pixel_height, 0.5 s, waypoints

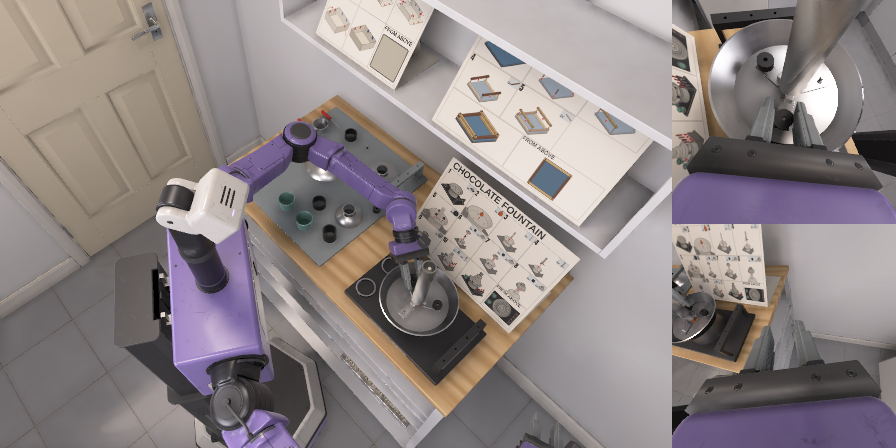R 430 1071 183, 39 54 75, 89 0 -46, 31. L 215 1210 572, 20 69 -69, -96 0 -28, 29. Base. Camera 1325, 0 85 53, 100 0 0

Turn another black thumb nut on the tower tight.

R544424255500500500500 L414285115500498499499 B500500501
